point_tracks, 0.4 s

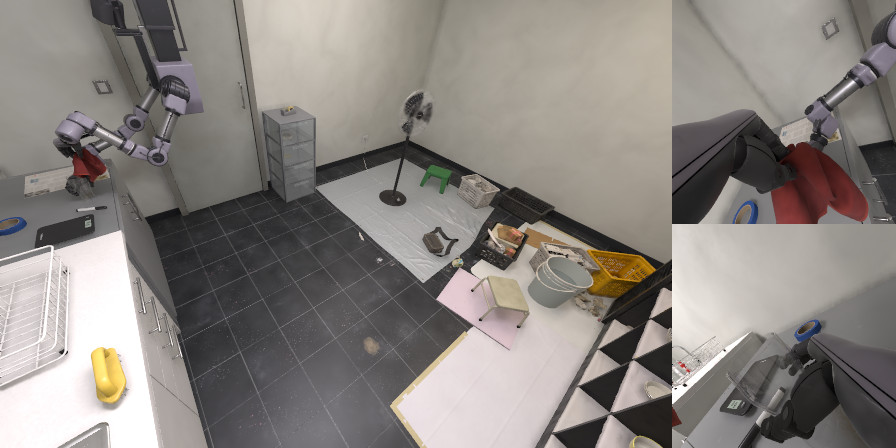R -1403 -200 1408, 61 73 -30, -75 41 -53, 70, tips 15 5 124, 24 89 126, 5 89 125, -15 89 122, -36 86 110. L -1271 -343 1259, -27 59 76, 84 54 -12, 0, tips 16 -38 125, 21 -55 127, 5 -52 126, -11 -47 122, -28 -49 110. Base. Camera 1747, 6 -75 -66
0: (74.5, 172.3, 1.445)
1: (91.2, 184.2, 1.432)
2: (70.6, 189.6, 1.385)
3: (0.015, 0.005, 0.124)
4: (0.024, 0.089, 0.126)
5: (0.005, 0.089, 0.125)
6: (-0.015, 0.089, 0.122)
7: (-0.036, 0.086, 0.110)
10: (64.7, 132.6, 1.168)
11: (79.1, 154.5, 1.258)
12: (76.1, 152.4, 1.260)
13: (0.016, -0.038, 0.125)
14: (0.021, -0.055, 0.127)
15: (0.005, -0.052, 0.126)
16: (-0.011, -0.047, 0.122)
17: (-0.028, -0.049, 0.110)
base: (0.000, 0.000, 0.000)

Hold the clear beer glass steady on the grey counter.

0: (74.5, 172.3, 1.445)
1: (89.7, 184.5, 1.428)
2: (72.2, 189.1, 1.388)
3: (0.015, 0.012, 0.124)
4: (0.024, 0.082, 0.126)
5: (0.005, 0.081, 0.125)
6: (-0.014, 0.081, 0.122)
7: (-0.036, 0.084, 0.110)
10: (64.6, 132.6, 1.168)
11: (79.0, 154.5, 1.258)
12: (76.1, 152.4, 1.260)
13: (0.021, -0.076, 0.104)
14: (0.019, -0.029, 0.115)
15: (0.005, -0.041, 0.120)
16: (-0.010, -0.047, 0.122)
17: (-0.029, -0.049, 0.110)
